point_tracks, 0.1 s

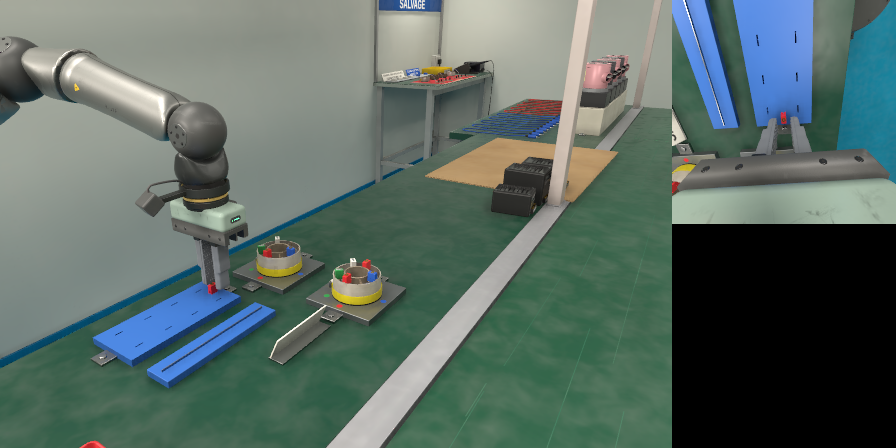R -183 82 752, 2 93 37, -82 -20 53, 19. Base. Camera 386, -1 -93 -37
0: (205.5, 202.8, 0.708)
1: (223.4, 280.5, 0.742)
2: (205.8, 274.0, 0.763)
base: (0.000, 0.000, 0.000)

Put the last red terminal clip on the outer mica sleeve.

0: (205.5, 202.7, 0.708)
1: (219.0, 278.8, 0.747)
2: (209.9, 275.4, 0.758)
